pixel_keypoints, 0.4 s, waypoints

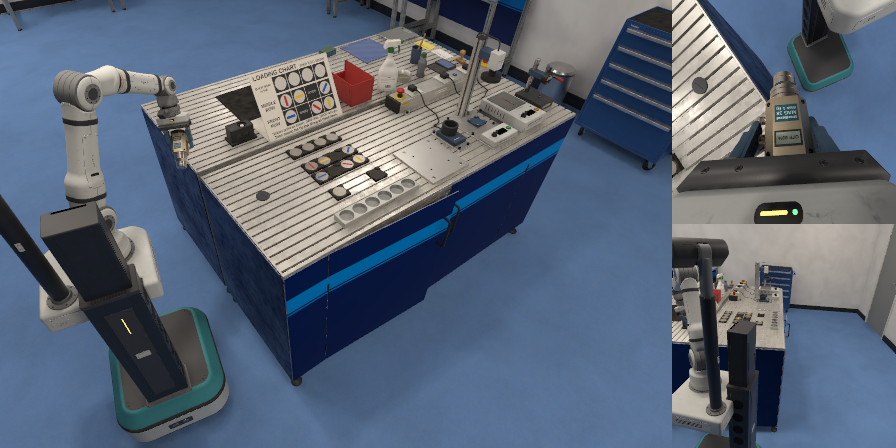R -589 -297 1636, 12 87 48, -99 15 -3, 64. Base. Camera 2071, 3 -69 -72

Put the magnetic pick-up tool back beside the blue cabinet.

R372349559392389544374398534
